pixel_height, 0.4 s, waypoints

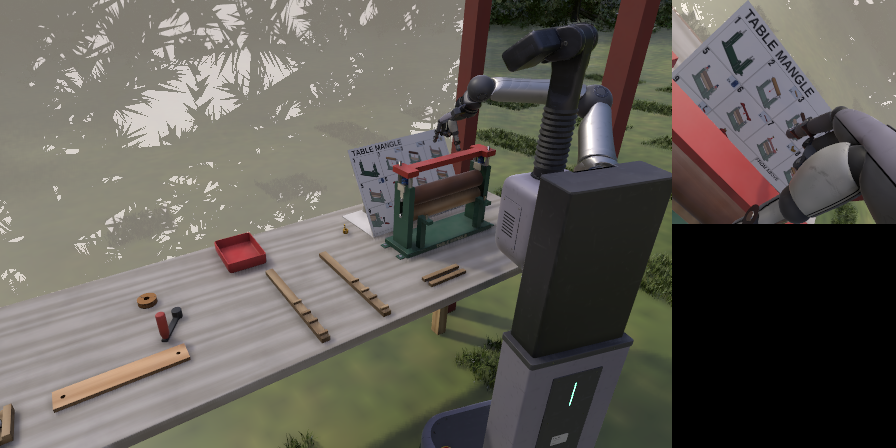R 320 453 1345, 0 100 -1, -52 1 85, 60, tips 13 -10 103, 13 89 104, 5 37 63, -9 33 58. Base. Camera 771, -1 47 88, 100 3 0

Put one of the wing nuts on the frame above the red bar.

R455137325500500500475t500519501i500484502m500500499r500500498 B500500500
